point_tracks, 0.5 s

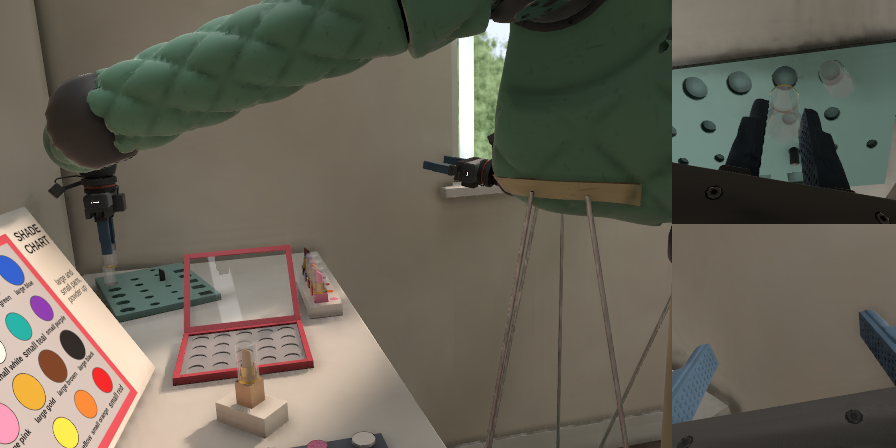R 270 -162 1443, -80 -25 54, 59 -21 78, 110. L -491 50 1183, 5 98 20, -18 -19 97, 25. Base. Camera 1155, -5 -98 -20
0: (480.6, 170.3, 1.377)
1: (426.1, 164.6, 1.392)
2: (448.1, 158.7, 1.493)
10: (99.9, 191.1, 1.159)
11: (110.0, 243.7, 1.205)
12: (105.3, 248.5, 1.162)
base: (0.000, 0.000, 0.000)

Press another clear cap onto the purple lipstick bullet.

0: (480.5, 170.4, 1.377)
1: (426.0, 164.7, 1.392)
2: (448.1, 158.7, 1.493)
10: (110.2, 189.4, 1.157)
11: (119.6, 242.6, 1.199)
12: (116.1, 246.5, 1.164)
